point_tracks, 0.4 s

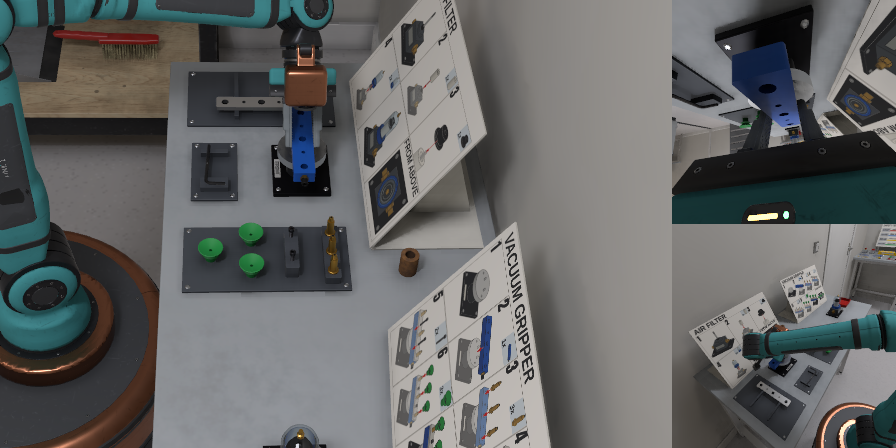R -57 -142 1869, 0 99 11, 100 -1 9, 36. Camera 1370, 7 -67 -74
0: (301.5, 68.0, 1.856)
1: (285.1, 139.2, 1.866)
2: (317.8, 139.2, 1.871)

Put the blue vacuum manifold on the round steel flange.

0: (301.4, 68.6, 1.856)
1: (280.3, 139.8, 1.866)
2: (322.5, 139.9, 1.872)
